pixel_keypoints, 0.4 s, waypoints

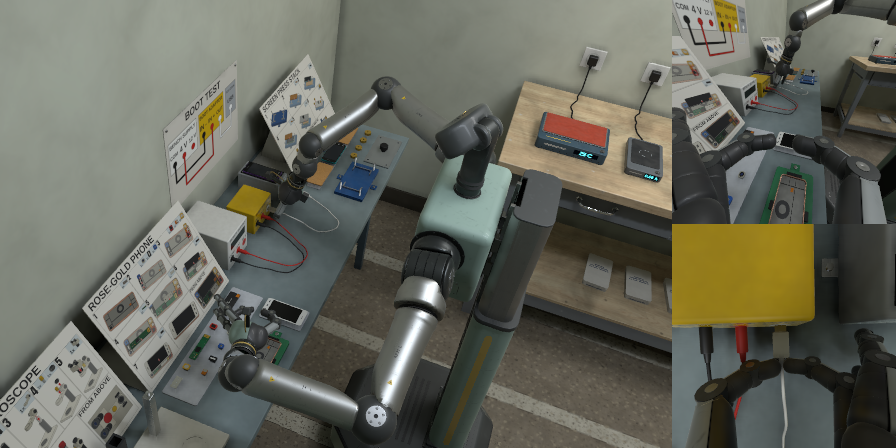R -186 -40 2132, -39 59 71, 31 -64 70, 1, tips 0 -12 129, 23 84 142, 0 7 131, -23 87 141. L -196 214 1630, 11 -50 86, 99 17 -2, 16, tips 0 18 129, 23 -102 129, 0 -16 131, -23 -102 129. Base. Camera 1473, 9 -73 -68

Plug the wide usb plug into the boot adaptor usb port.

R452445500439480502440476499t500506496i500496502m500491494r500496502 L411672500426627500416623500t500500500i500499500m500500500r500499500 B500500500
